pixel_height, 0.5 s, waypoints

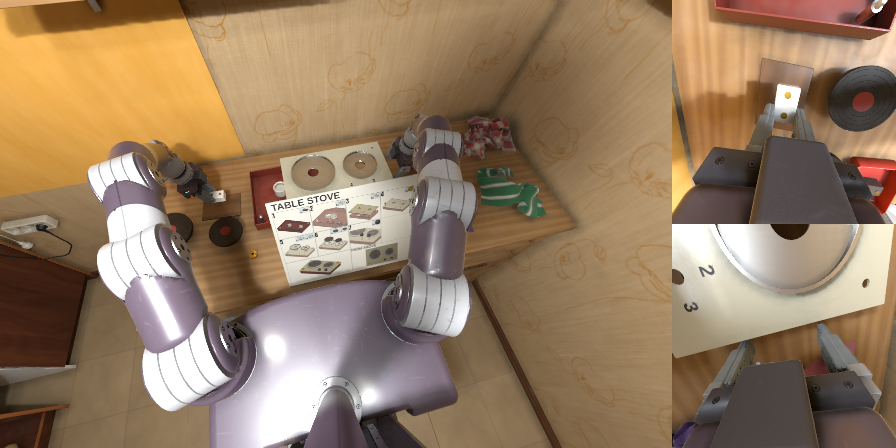R 219 768 661, -20 97 13, -20 -17 96, 90. L -429 729 504, 19 98 12, 18 9 -98, 29. Base. Camera 827, 0 88 47, 100 0 0

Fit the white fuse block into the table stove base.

R392166059 L248197109500496499490 B500500500
